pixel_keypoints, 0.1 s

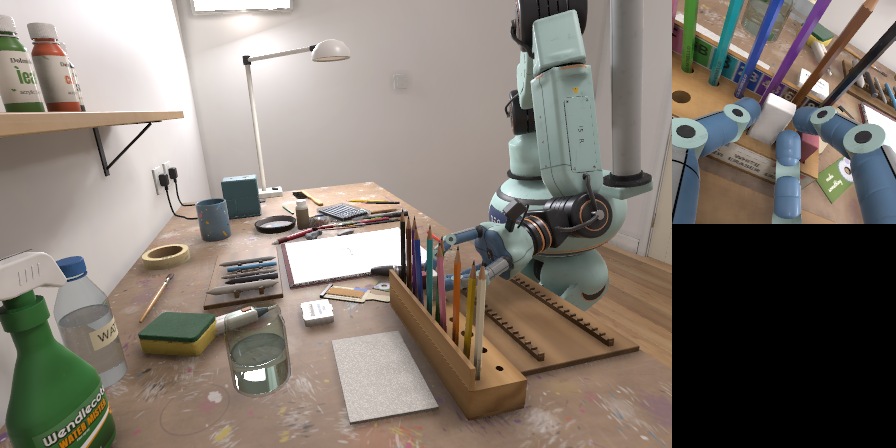R 159 79 576, -92 37 -13, -24 -25 94, 18, tips 0 -28 151, 13 8 149, -5 7 146. Base. Camera 328, -7 -95 -30

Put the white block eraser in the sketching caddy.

R668532500610585492595567508t500494498i507499500m496501500 B500500500
